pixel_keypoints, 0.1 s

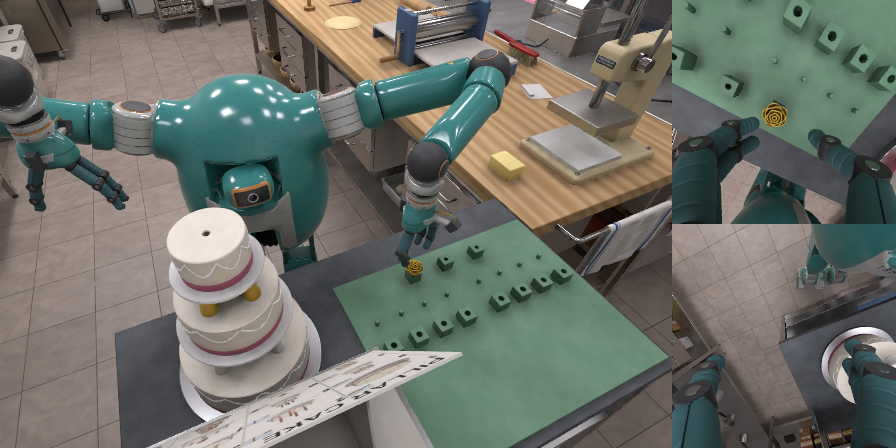R -478 -42 749, 3 71 71, 100 -7 4, 126, tips 0 -75 146, 12 74 147, -12 74 147. L 170 59 875, 4 71 70, -63 56 -54, 53, tips 0 35 145, 12 -35 146, -12 -35 146. Base. Camera 786, -2 -71 -71

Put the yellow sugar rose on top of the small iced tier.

R210385500 L585486530570561526588529529t500500500i500500500m500500500
